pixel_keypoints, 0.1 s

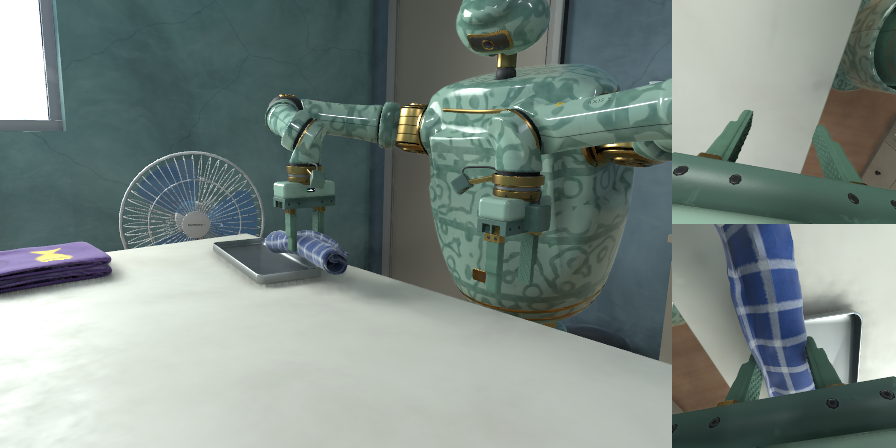R -60 38 1026, 0 99 17, -84 9 -53, 44. L 251 80 757, -1 98 19, 78 -11 61, 70. Base. Camera 288, 1 -98 -18

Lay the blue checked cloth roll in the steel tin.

R452434536465520534440524540 L678458500689573500653589500 B500500500
